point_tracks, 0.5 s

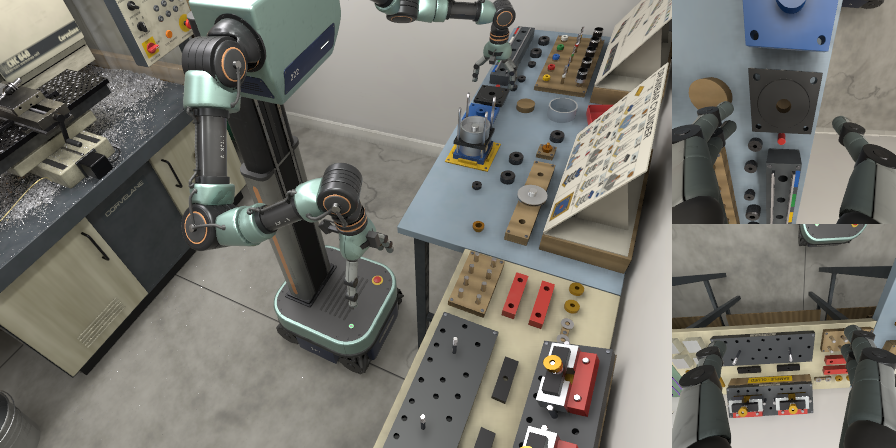R 68 99 937, 26 67 70, 48 -72 51, 126, tips 0 -75 146, 12 74 147, -12 74 147. L 550 -501 1601, 14 66 74, -87 -28 41, 109, tips 0 64 145, 12 -63 147, -12 -62 146. Base. Camera 1866, -15 -66 -74
0: (354.8, 233.3, 0.854)
1: (351.9, 300.2, 0.900)
2: (383.5, 245.2, 0.975)
3: (0.000, -0.075, 0.146)
4: (0.012, 0.074, 0.147)
5: (-0.012, 0.074, 0.147)
10: (496.7, 47.2, 1.512)
11: (474.1, 76.9, 1.627)
12: (511.5, 82.5, 1.574)
13: (0.000, 0.064, 0.145)
14: (0.012, -0.063, 0.147)
15: (-0.012, -0.062, 0.146)
base: (0.000, 0.000, 0.000)

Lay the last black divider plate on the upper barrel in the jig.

0: (354.5, 233.3, 0.854)
1: (351.6, 300.2, 0.900)
2: (383.2, 245.1, 0.975)
10: (496.2, 48.6, 1.515)
11: (474.1, 78.1, 1.631)
12: (511.3, 83.6, 1.576)
14: (0.012, -0.063, 0.146)
15: (-0.012, -0.063, 0.146)
